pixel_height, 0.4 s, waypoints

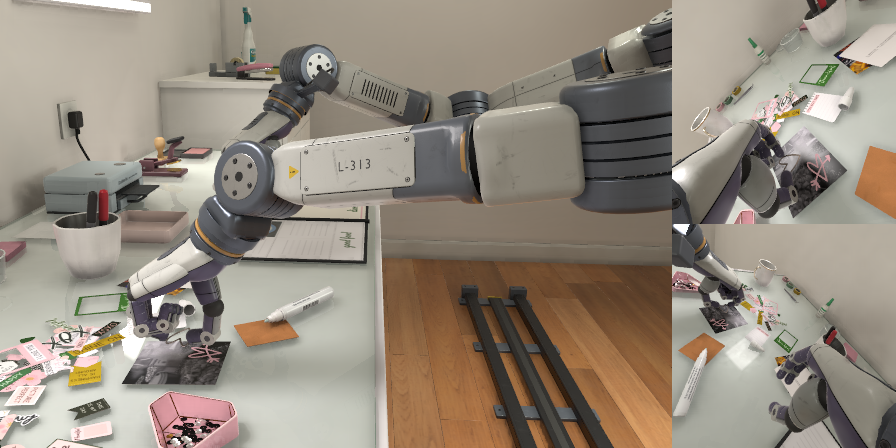R -116 234 875, 6 99 -13, -90 0 -45, 33, tips 15 23 124, 23 71 125, 6 71 125, -10 40 66, -22 39 60. L -171 323 608, -1 100 0, 98 1 -17, 10, tips 17 -29 107, 17 -65 108, 6 -43 72, -10 -40 64, -21 -40 58. Camera 351, 0 29 96, 100 -1 0

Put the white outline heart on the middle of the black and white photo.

R255203117499499500501t500500500i500501500m500500500r500500501l501500499 L169365001500506501498t500499499i500501499m500500499l500500499
